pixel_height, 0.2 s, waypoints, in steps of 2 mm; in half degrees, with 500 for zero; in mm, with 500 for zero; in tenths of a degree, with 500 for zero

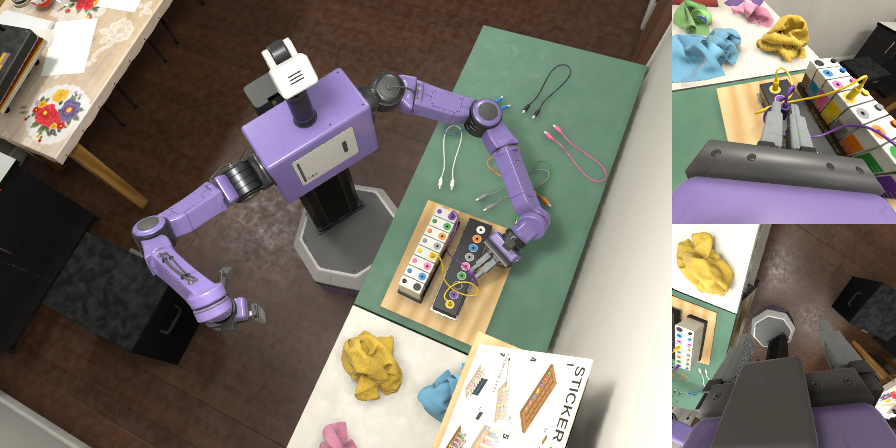R -453 1281 264, 0 100 0, -98 0 -17, 94. L 154 1553 440, -75 43 -51, -56 0 83, 12. Base. Camera 2490, -15 92 36, 99 17 0

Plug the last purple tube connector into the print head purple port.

R241320604 L475272463500500500488 B500500500
